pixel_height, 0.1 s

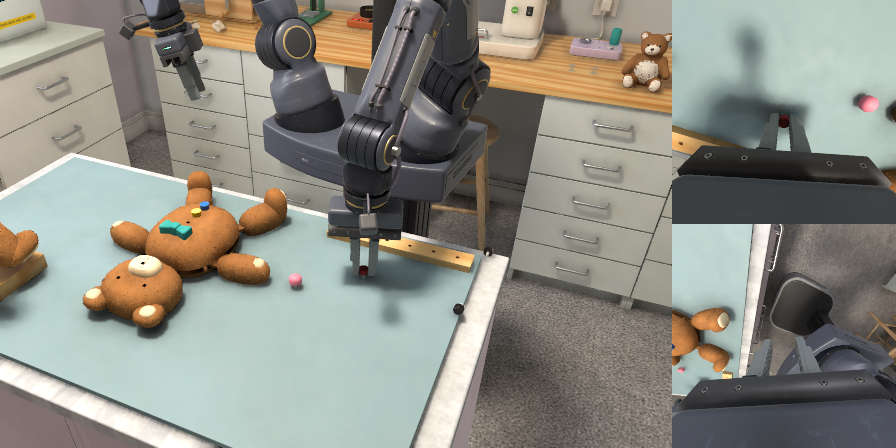R -284 441 1140, 26 97 0, 3 0 100, 33. L 46 591 750, 0 100 1, -99 0 10, 15. Base. Camera 625, 0 56 83, 100 0 0

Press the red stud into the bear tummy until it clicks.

R195089184 L361263039500500500486 B500500500
